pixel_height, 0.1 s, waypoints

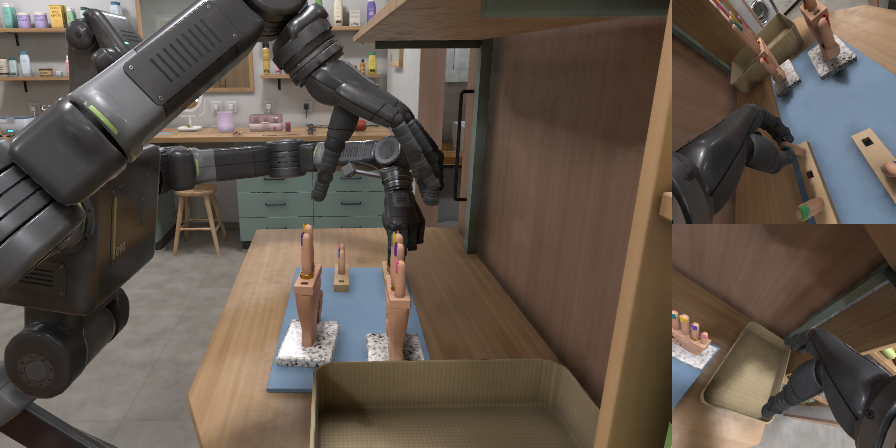R 40 132 541, 1 100 -1, 100 -1 -5, 96, tips 15 -12 123, 21 106 124, 4 106 125, -13 107 122, -28 104 102. L 118 384 989, 0 100 0, -7 0 100, 10, tips 15 -33 125, 24 -57 126, 7 -58 126, -10 -40 66, -21 -39 60. Camera 475, 0 30 95, 100 1 0

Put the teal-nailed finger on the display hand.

R372189344500500500500 L393255096500500500490t500492498i499504499m500503500r500500496l501500496
